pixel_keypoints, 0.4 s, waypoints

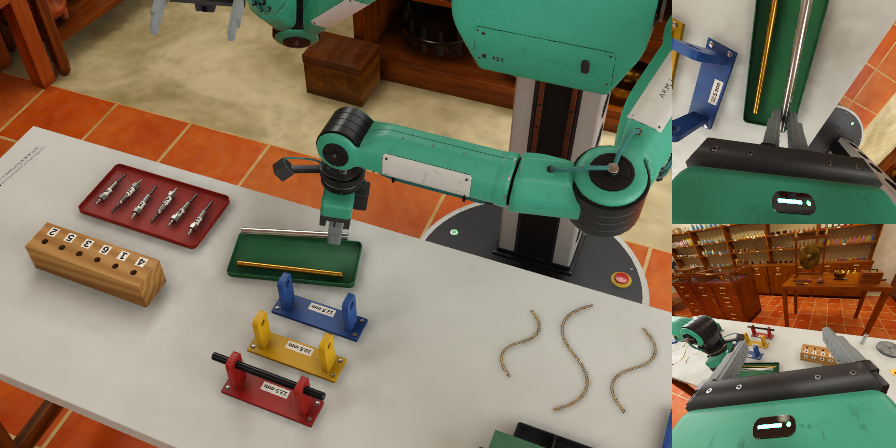R -222 -305 1333, -9 86 -50, -100 -9 4, 110. L -1 14 1400, -8 67 74, 13 -73 67, 11. Camera 1089, -7 -68 -73

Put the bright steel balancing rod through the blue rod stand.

R370134500398212500316202500 L509436497503507494501520499
